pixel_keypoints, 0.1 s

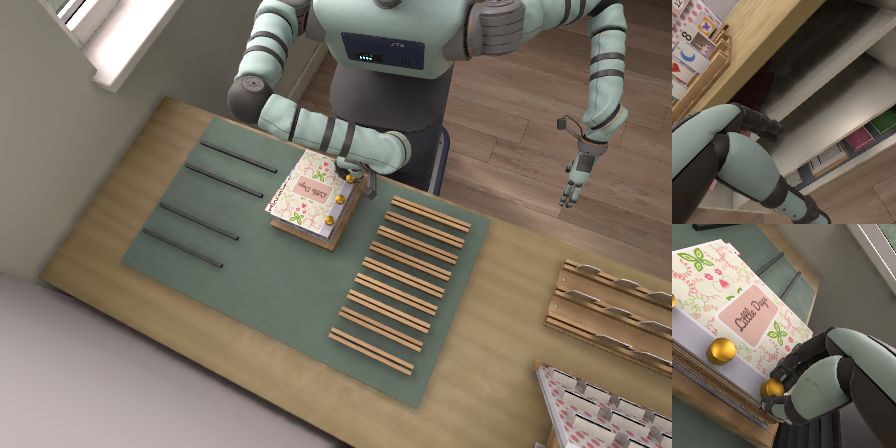R 34 -111 1101, 10 37 92, -84 -46 28, 14, tips 12 25 105, 18 53 105, 3 51 105. L 592 -97 1179, 10 37 92, 26 -91 33, 81, tips 13 10 103, 18 -89 104, 3 -90 105. Base. Camera 1832, -10 -37 -92

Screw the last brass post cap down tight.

R508391500515434502510425499t502514496i499492497m500495498 L746409500 B500500500
